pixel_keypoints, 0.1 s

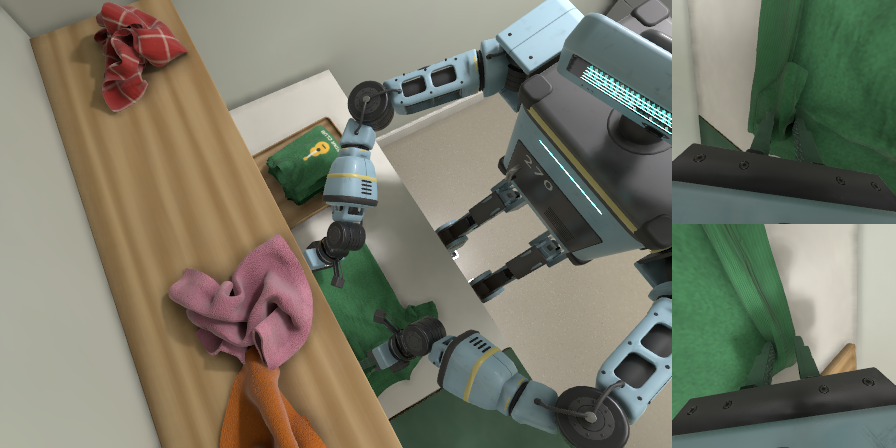R -91 141 1023, -55 54 64, -71 10 -70, 28. L 83 348 948, -51 52 69, 73 -15 66, 27. Base. Camera 1044, 0 -35 -94

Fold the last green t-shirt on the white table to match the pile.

R490541493474571493460576493 L563682492 B500500500
